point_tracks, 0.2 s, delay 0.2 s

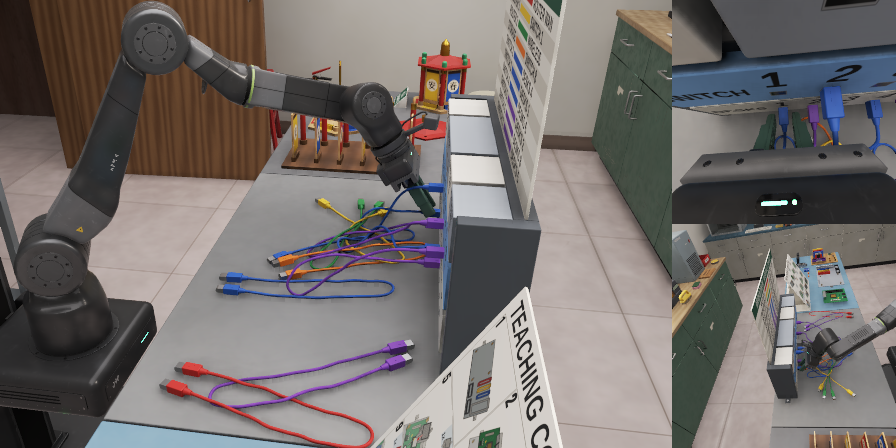R 172 -34 1138, 53 78 33, -15 47 -87, 23. Base. Camera 591, 0 -88 -48
0: (394.7, 152.7, 1.098)
1: (427.1, 200.0, 1.157)
2: (426.7, 210.2, 1.120)
base: (0.000, 0.000, 0.000)

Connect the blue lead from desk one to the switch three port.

0: (369.2, 119.6, 1.073)
1: (403.7, 169.7, 1.131)
2: (402.5, 179.1, 1.094)
